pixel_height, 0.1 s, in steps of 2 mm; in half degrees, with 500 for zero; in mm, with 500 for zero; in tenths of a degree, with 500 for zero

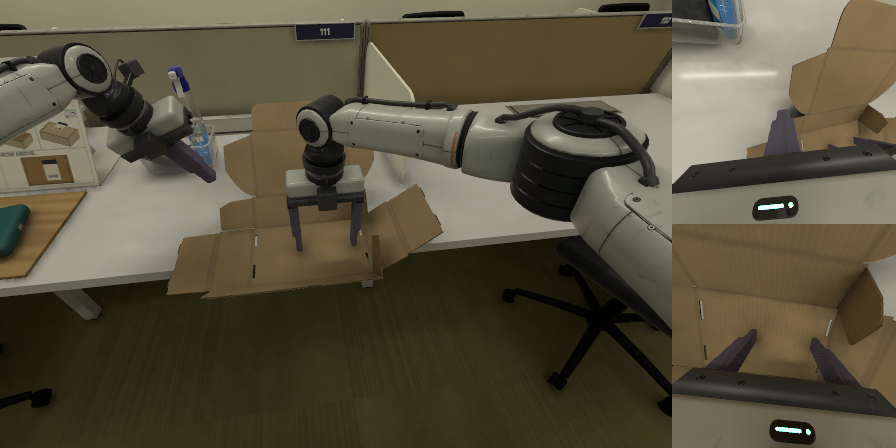R -19 459 421, 0 100 1, 99 0 14, 100. L -263 363 517, 31 88 36, 92 -37 12, 0. Base. Camera 1224, 0 70 72, 100 0 0

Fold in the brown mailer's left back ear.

R326245375500500500500 L215186413500500500500 B500500500
